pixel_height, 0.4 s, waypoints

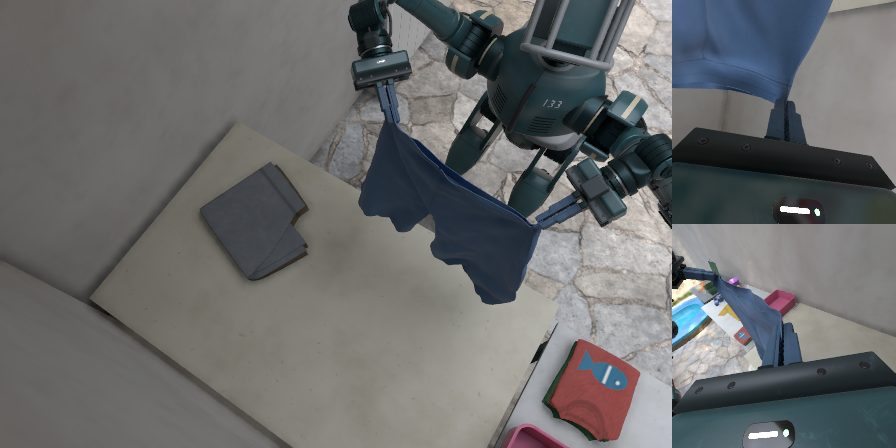R 77 898 597, 22 35 -91, -97 0 -24, 3. L 342 900 373, -82 45 -36, 40 -1 -92, 3. Base. Camera 1498, -4 92 38, 100 4 0

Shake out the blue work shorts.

R391116600500500500497 L544220599500500500499
